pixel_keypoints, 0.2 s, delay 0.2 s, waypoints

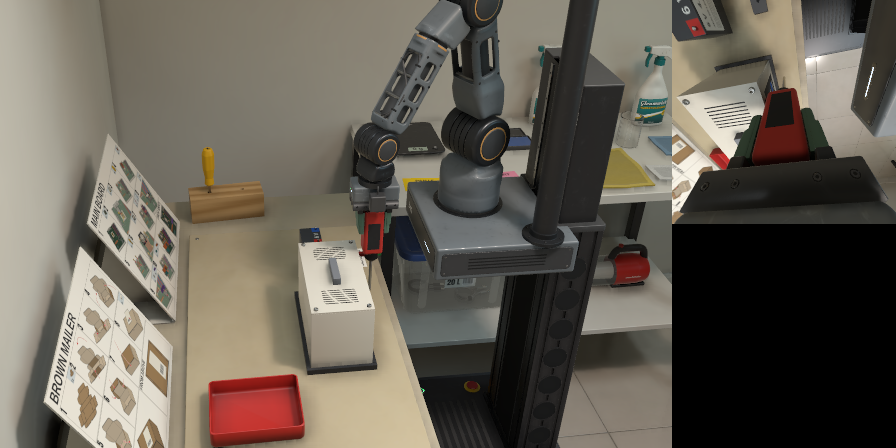R 77 1 1728, -2 86 52, 99 -5 13, 42. Base. Camera 1920, 2 -85 -52

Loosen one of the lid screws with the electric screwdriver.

R534423499519499500544498499 B500500499
